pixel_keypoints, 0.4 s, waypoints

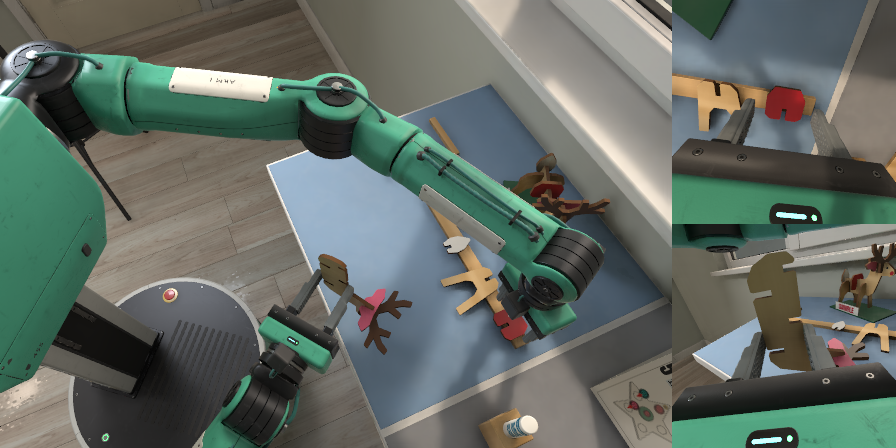R -6 97 711, 51 -77 39, 86 41 -30, 45. L 300 151 752, 7 48 88, 38 80 -47, 67. Base. Camera 798, -6 -48 -88

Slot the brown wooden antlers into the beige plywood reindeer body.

R454689501480577498510601503 L702596500694670499664601500 B500501499
